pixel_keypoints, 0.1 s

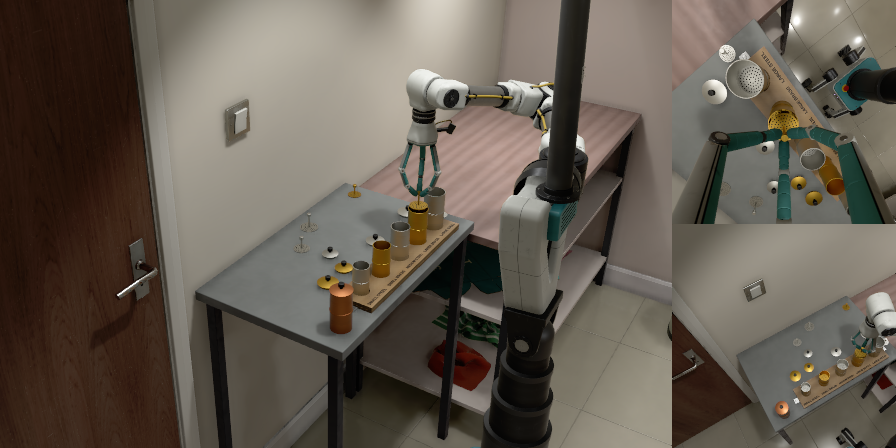R 220 -86 2230, -1 88 47, -18 46 -87, 6, tips 0 -9 198, 9 6 199, -8 4 199. Base. Camera 1223, 0 -86 -51

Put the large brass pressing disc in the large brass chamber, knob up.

R584388500582448499581452502t500513495i481490492m519491492 B500500500
